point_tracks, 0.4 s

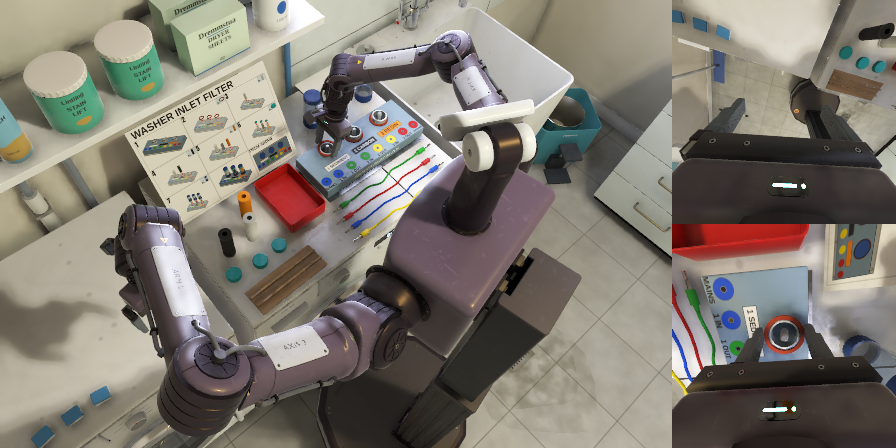R -28 -227 1589, -18 60 78, -65 -67 36, 58. L -329 154 1048, -4 51 86, 61 -66 43, 110. Base. Camera 1320, 5 -51 -86
0: (332.7, 114.7, 1.495)
1: (334.2, 153.9, 1.575)
2: (317.1, 137.4, 1.603)
10: (149.8, 276.2, 0.945)
11: (189.7, 279.0, 1.076)
12: (139.4, 327.7, 1.021)
base: (0.000, 0.000, 0.000)

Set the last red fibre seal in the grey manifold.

0: (332.3, 121.4, 1.517)
1: (332.6, 158.6, 1.598)
2: (317.8, 144.2, 1.623)
10: (149.6, 276.9, 0.945)
11: (189.6, 279.6, 1.076)
12: (139.3, 328.4, 1.020)
